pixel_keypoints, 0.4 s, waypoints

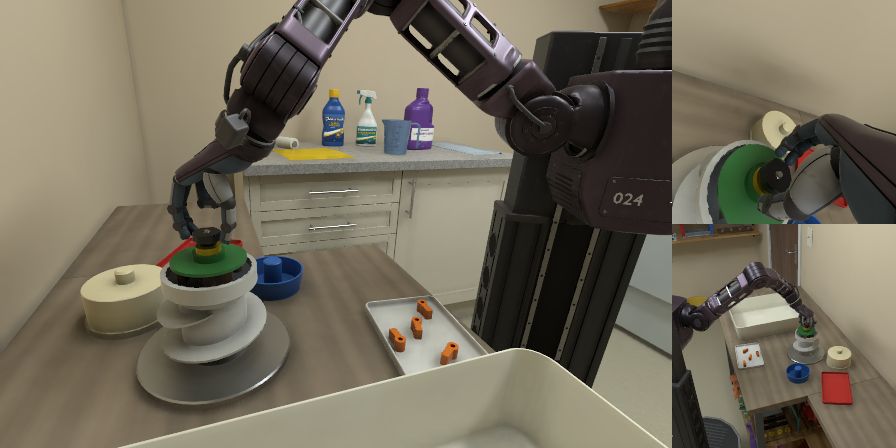R -159 9 430, -4 94 34, -95 -14 29, 40, tips 13 13 105, 20 66 106, 5 66 105, -8 34 55, -18 32 49. Base. Camera 1139, 4 -94 -34

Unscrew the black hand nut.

R361360500372522466369498535t500499500i500500500m500500500r500500500l500500500 B500500500
